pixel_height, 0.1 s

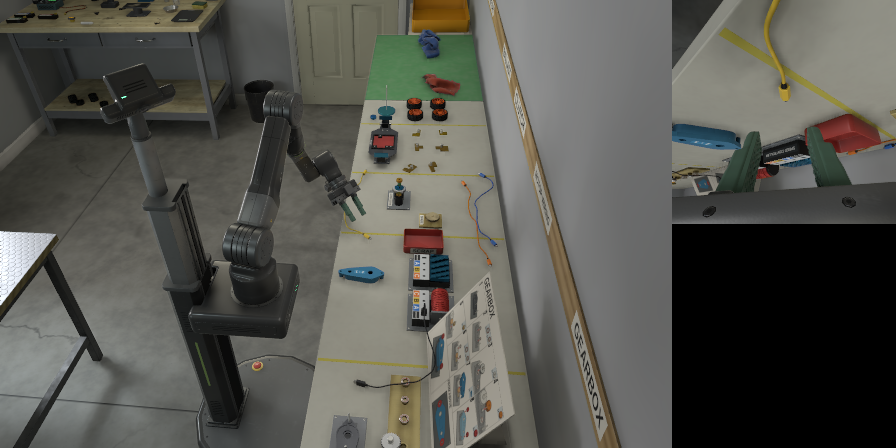R 13 1266 1603, 48 71 -52, 73 0 68, 40. Base. Camera 1350, -3 63 78, 100 5 0

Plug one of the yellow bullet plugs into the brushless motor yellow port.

R360221059500499500489 B500500500
